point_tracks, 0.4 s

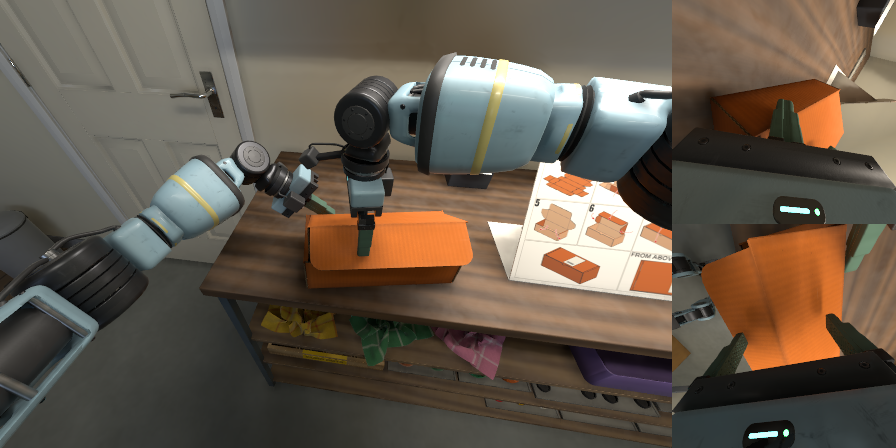R 44 0 490, 1 69 73, -5 -72 69, 110. L -16 -27 625, 76 45 46, 64 -57 -51, 0. Base. Camera 1319, 0 -72 -69
0: (362.9, 168.9, 0.403)
1: (362.8, 251.2, 0.446)
2: (355.2, 199.8, 0.535)
10: (284.7, 185.4, 0.570)
11: (330.8, 209.0, 0.620)
12: (325.4, 214.1, 0.630)
base: (0.000, 0.000, 0.000)

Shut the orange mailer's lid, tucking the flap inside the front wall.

0: (361.8, 177.8, 0.416)
1: (361.2, 255.4, 0.464)
2: (354.3, 202.9, 0.549)
10: (284.7, 185.7, 0.571)
11: (330.7, 209.2, 0.621)
12: (325.4, 214.2, 0.631)
